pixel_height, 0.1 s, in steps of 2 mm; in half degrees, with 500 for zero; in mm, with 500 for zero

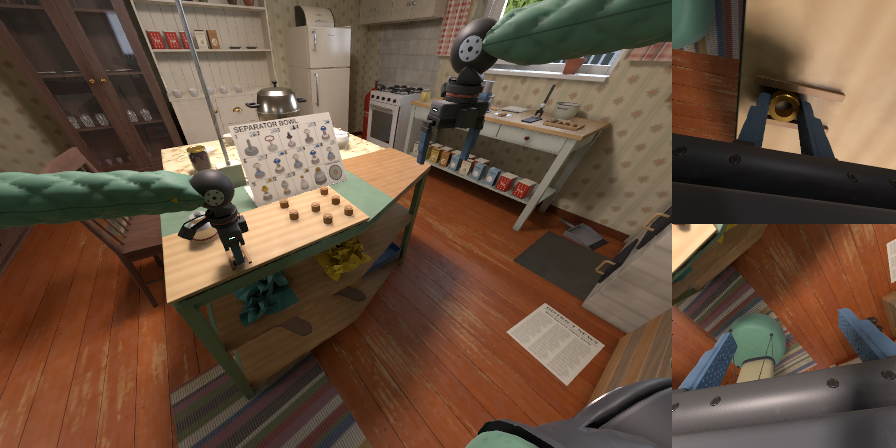R 264 209 536, 0 100 0, 97 0 23, 110. L -274 454 438, 0 100 0, -55 0 84, 31. Camera 1262, 0 62 79, 100 0 0

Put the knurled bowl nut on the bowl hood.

R443155527 L236252408500500500491
